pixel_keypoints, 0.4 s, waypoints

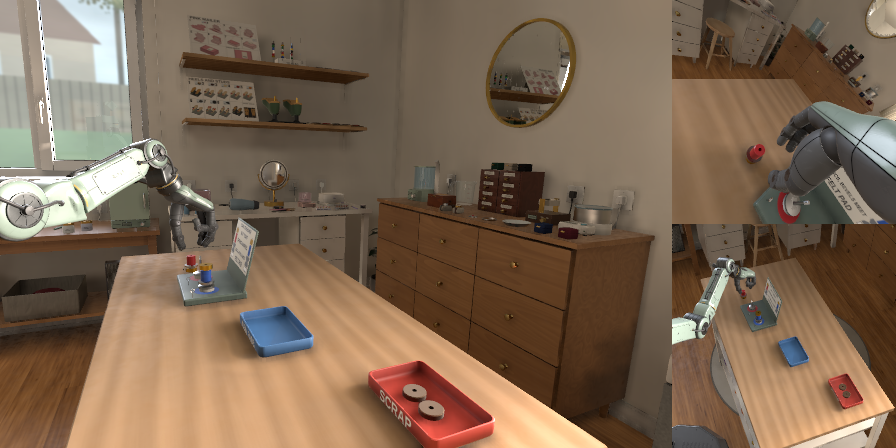R -391 48 1088, -2 99 17, 60 -12 79, 44, tips 20 25 149, 31 88 150, 8 87 150, -13 49 80. Base. Camera 345, 2 -98 -18

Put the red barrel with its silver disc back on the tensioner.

R353470529346536533364530526t500500500i500501500m500500500r500500499 B500500500
